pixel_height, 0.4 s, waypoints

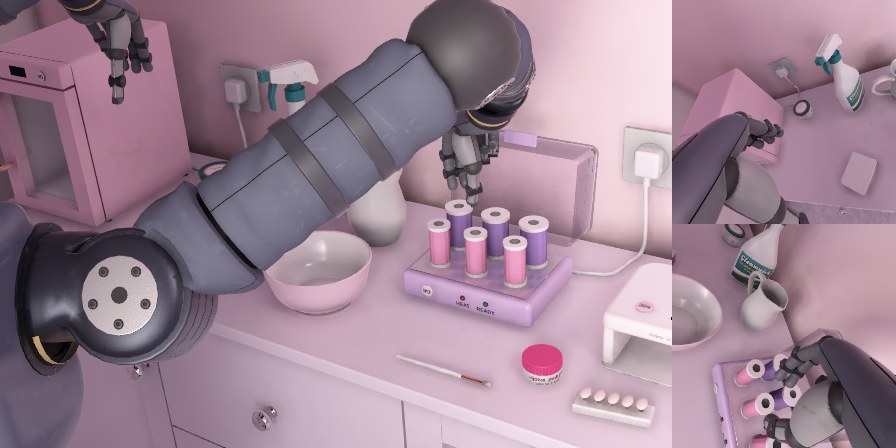R 114 588 1161, 0 100 1, -21 -1 98, 37, tips 15 21 124, 24 73 126, 6 73 125, -10 40 66, -21 39 59. L -313 428 1243, 0 100 0, -11 0 -99, 96, tips 15 12 123, 21 -106 124, 4 -106 125, -13 -107 122, -28 -104 102. Camera 776, -4 47 88, 100 9 0

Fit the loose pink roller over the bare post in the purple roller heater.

R454181208500500500500t500500500i500500500m500500500r500500500l500500500 L130078348500500500500
